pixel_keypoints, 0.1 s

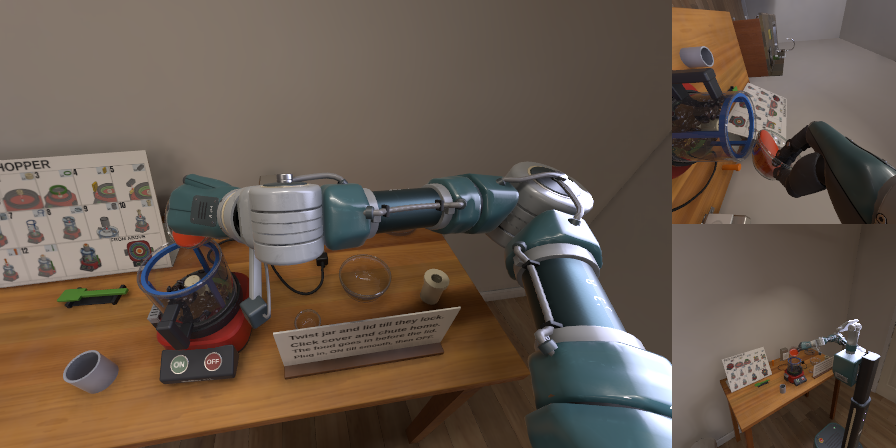R -198 -9 421, -25 -4 97, -96 -13 -25, 0, tips 16 38 123, 24 50 125, 7 52 125, -10 43 55, -22 42 51. Base. Camera 556, 0 -74 -67

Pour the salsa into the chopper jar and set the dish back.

R349512487382495491365493489t508544471i491475486m497476482r500500500l501499501 B500500500
